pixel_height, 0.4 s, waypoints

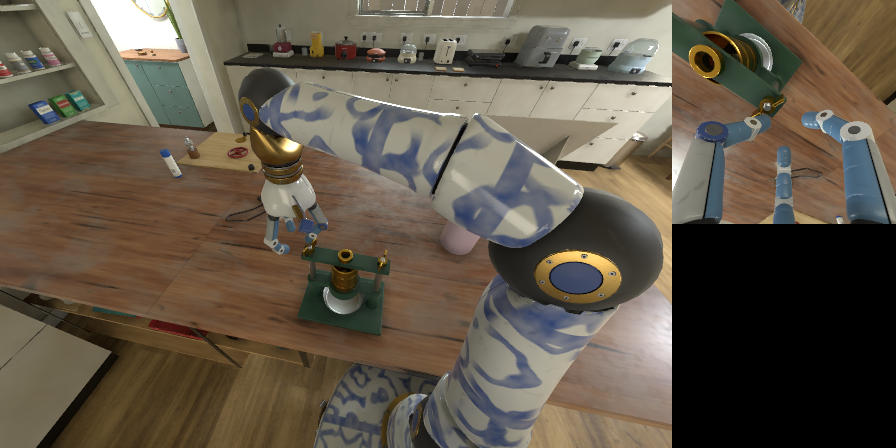R -81 350 304, 0 100 0, -100 0 8, 44, tips 0 -25 144, 27 16 146, -28 16 147. Base. Head 11 46. Camera 557, 0 72 70, 100 0 0

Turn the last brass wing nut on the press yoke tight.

R300248206500490500506t500490503i500500500m500500500 B500500500
